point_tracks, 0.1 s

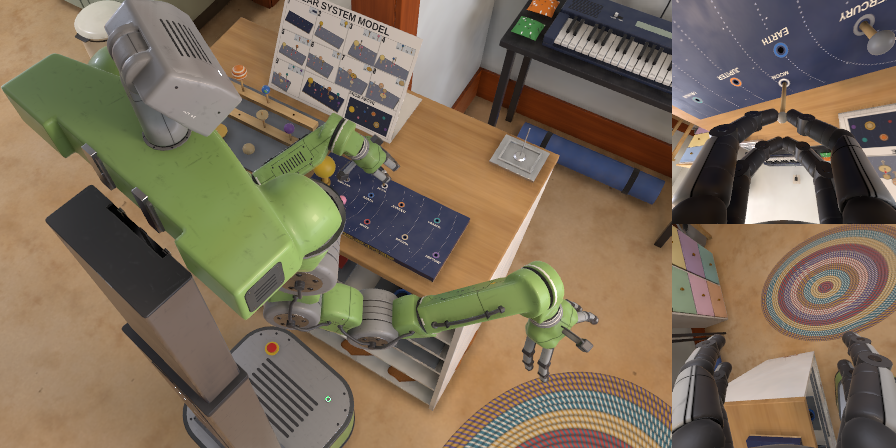R 436 230 1229, 45 49 75, -67 74 -8, 126, tips 18 -74 147, 18 74 147, -18 74 147, -18 -74 147. L 131 -146 1613, 51 21 83, -52 -69 50, 7, tips 18 9 146, 18 -14 146, -18 -6 146, -18 4 146. Base. Camera 2260, -3 -52 -85
0: (547.8, 318.4, 1.139)
1: (584.0, 313.6, 1.235)
2: (535.5, 370.0, 1.223)
3: (0.018, -0.074, 0.147)
4: (0.018, 0.074, 0.147)
5: (-0.018, 0.074, 0.147)
6: (-0.018, -0.074, 0.147)
10: (364.2, 151.3, 1.513)
11: (383.5, 162.2, 1.620)
12: (389.5, 169.0, 1.606)
13: (0.018, 0.009, 0.146)
14: (0.018, -0.014, 0.146)
15: (-0.018, -0.006, 0.146)
16: (-0.018, 0.004, 0.146)
base: (0.000, 0.000, 0.000)

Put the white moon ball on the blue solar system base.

0: (547.8, 318.3, 1.139)
1: (584.0, 313.5, 1.235)
2: (535.5, 370.0, 1.223)
10: (364.9, 151.8, 1.515)
11: (385.0, 163.5, 1.620)
12: (389.4, 168.6, 1.610)
13: (0.018, -0.006, 0.139)
14: (0.018, 0.009, 0.135)
15: (-0.018, 0.015, 0.134)
16: (-0.018, -0.019, 0.133)
